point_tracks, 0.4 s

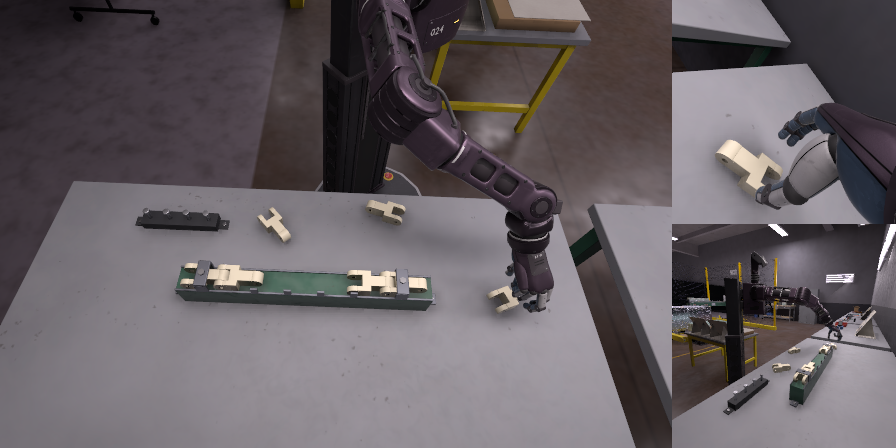R 361 125 715, -2 50 86, 35 81 -47, 56, tips 13 5 105, 20 73 105, 5 73 105, -8 34 56, -18 33 50. Base. Camera 739, 3 -52 -86
0: (552.6, 261.4, 0.612)
1: (508.6, 269.8, 0.733)
2: (531.2, 304.6, 0.698)
3: (0.013, 0.005, 0.105)
4: (0.020, 0.073, 0.105)
5: (0.005, 0.073, 0.105)
6: (-0.008, 0.034, 0.056)
7: (-0.018, 0.033, 0.050)
base: (0.000, 0.000, 0.000)

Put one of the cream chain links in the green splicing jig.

0: (549.7, 264.0, 0.621)
1: (506.5, 272.6, 0.742)
2: (529.1, 306.8, 0.706)
3: (0.013, 0.005, 0.104)
